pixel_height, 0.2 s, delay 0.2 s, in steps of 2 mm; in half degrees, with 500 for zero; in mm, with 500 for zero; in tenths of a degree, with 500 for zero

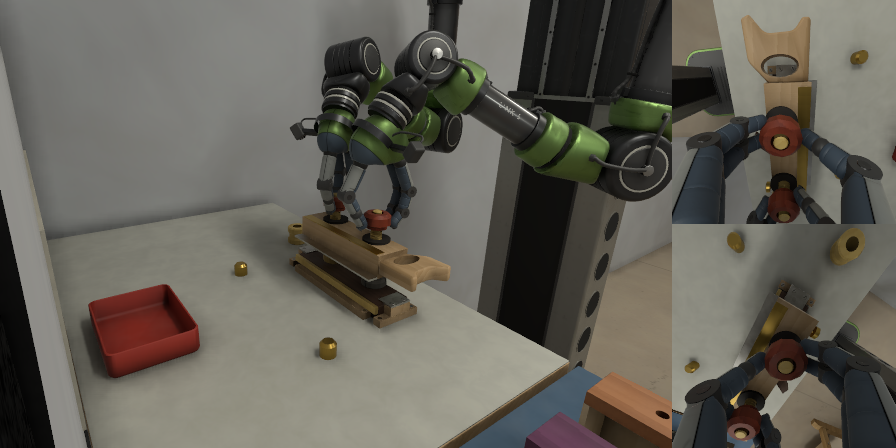R 4 217 725, 0 100 0, 34 0 94, 33, tips 0 -25 144, 12 25 146, -12 25 146. L 65 216 635, 0 100 0, -88 0 -47, 33, tips 0 24 144, 12 -26 146, -12 -26 146. Base. Camera 1203, 1 34 94, 100 -2 0

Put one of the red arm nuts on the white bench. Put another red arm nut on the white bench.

R335198496500499500485t500525490i500480494m500479493 L375215496500500500485t500477491i500520494m500521494 B500500500
